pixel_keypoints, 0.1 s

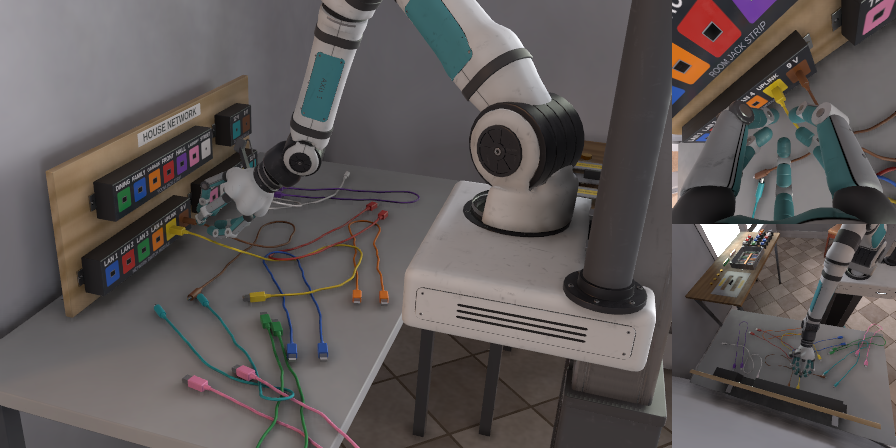R -242 -12 1469, -74 47 49, 59 80 13, 30, tips 0 -23 146, 22 -7 147, 14 19 147, -14 19 147, -22 -7 147. Base. Camera 707, 3 -91 -41

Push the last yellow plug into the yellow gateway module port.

R431437485384484483401509482t500500500i500500500m500500500r500501500l500500500 B500500500
